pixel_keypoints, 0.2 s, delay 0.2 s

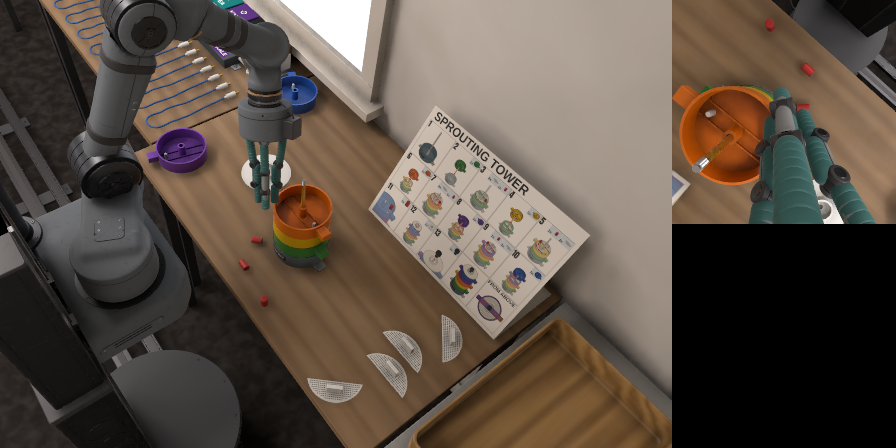R -141 -52 1159, -5 87 49, -84 23 -48, 22. Base. Camera 1092, 8 -60 -80

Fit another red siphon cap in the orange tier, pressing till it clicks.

R423409492428473513417489505 B500500500
